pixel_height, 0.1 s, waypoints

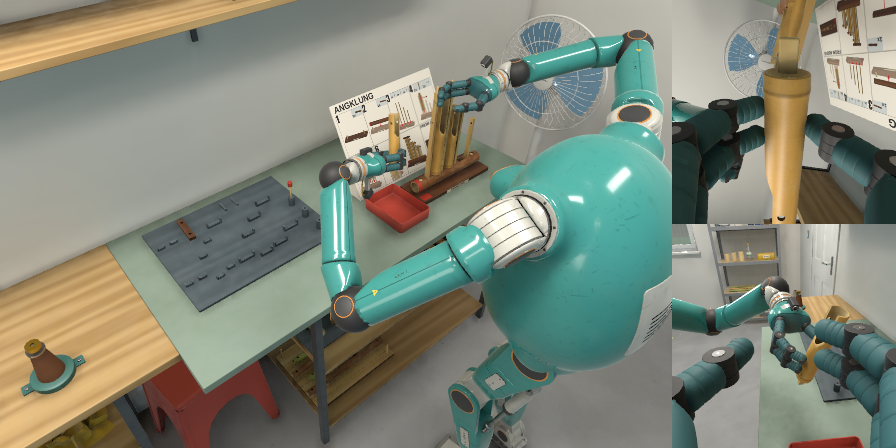R 272 589 1116, -83 7 -56, -56 -1 83, 42, tips 0 -30 146, 12 29 147, -12 29 146. L 131 706 1064, 63 25 74, -78 22 59, 24, tips 0 22 145, 12 -20 147, -12 -19 147. Base. Camera 961, -1 66 75, 100 2 0

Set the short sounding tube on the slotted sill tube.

R450103372500500500501t500500500i500500500m500500500 L426136294535520498485t500486495i500511496m500513496 B500499500
